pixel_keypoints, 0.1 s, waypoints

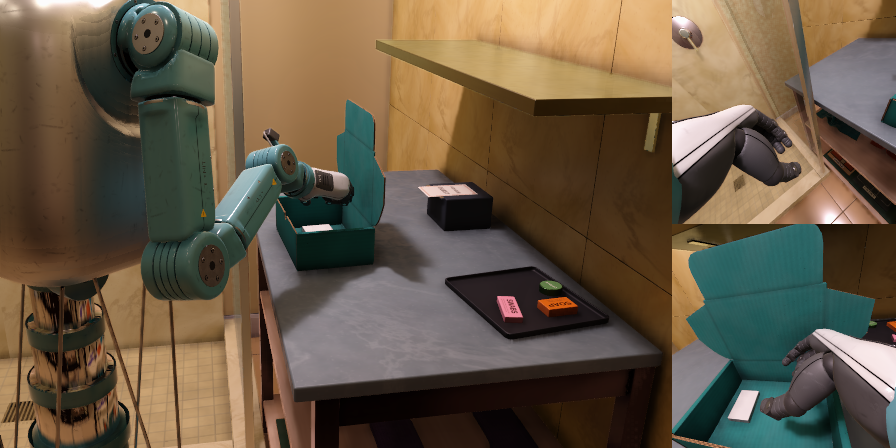R -19 -46 1343, -8 34 94, 100 -2 9, 40, tips 15 9 124, 15 85 126, 6 43 74. L -365 -94 1428, 35 89 28, 2 29 -96, 26, tips 15 -26 124, 21 -67 125, 4 -67 125. Base. Camera 526, 1 -94 -34

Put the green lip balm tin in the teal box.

R496442459483476466512477461t500503500i500497500m500500499 L301351500323434502328428498t500500500i500501500m500500500 B500501500
